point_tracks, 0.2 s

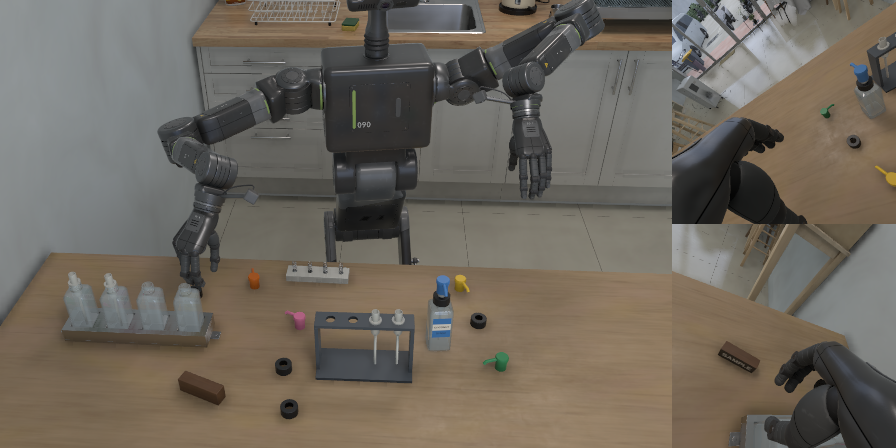R -278 106 1477, 6 82 56, -50 51 -70, 35, tips 15 21 124, 24 72 125, 6 72 125, -10 40 66, -22 39 60. L 415 -101 1566, 2 82 58, -8 -57 82, 96, tips 15 12 123, 21 -106 124, 4 -106 125, -13 -107 122, -28 -104 102. Base. Camera 2014, -2 -82 -57
0: (195.2, 226.5, 1.410)
1: (213.1, 265.3, 1.497)
2: (196.6, 279.9, 1.458)
3: (0.015, 0.021, 0.124)
4: (0.024, 0.072, 0.125)
5: (0.006, 0.072, 0.125)
6: (-0.010, 0.040, 0.066)
7: (-0.022, 0.039, 0.060)
10: (525.5, 131.2, 1.496)
11: (511.0, 165.7, 1.613)
12: (525.9, 192.3, 1.518)
13: (0.015, 0.012, 0.123)
14: (0.021, -0.106, 0.124)
15: (0.004, -0.106, 0.125)
16: (-0.013, -0.107, 0.122)
17: (-0.028, -0.104, 0.102)
base: (0.000, 0.000, 0.000)

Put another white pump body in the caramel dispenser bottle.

0: (225.1, 230.4, 1.398)
1: (240.8, 269.2, 1.485)
2: (225.3, 284.1, 1.446)
5: (0.007, 0.072, 0.125)
6: (-0.010, 0.040, 0.065)
7: (-0.021, 0.039, 0.060)
10: (525.6, 131.3, 1.496)
11: (511.1, 165.8, 1.613)
12: (526.1, 192.4, 1.518)
